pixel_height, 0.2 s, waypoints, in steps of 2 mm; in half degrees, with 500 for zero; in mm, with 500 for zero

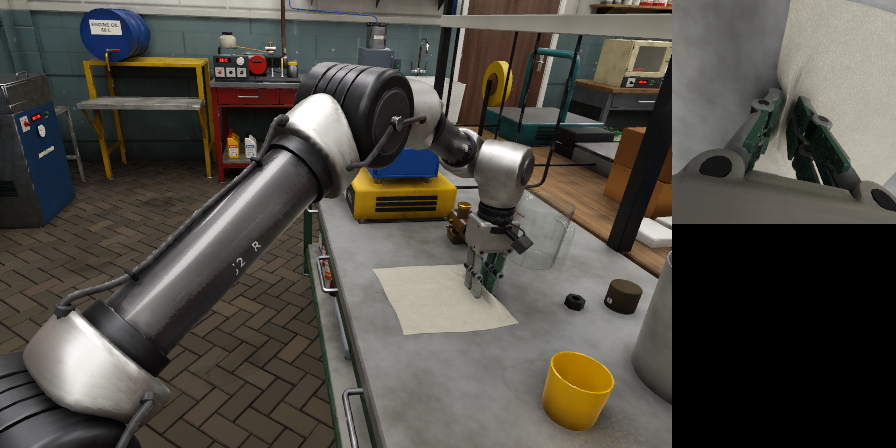R 305 468 725, 0 100 0, -98 0 -18, 19. Camera 1347, 1 43 90, 100 -3 0

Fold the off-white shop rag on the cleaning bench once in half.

R479284438500500500501
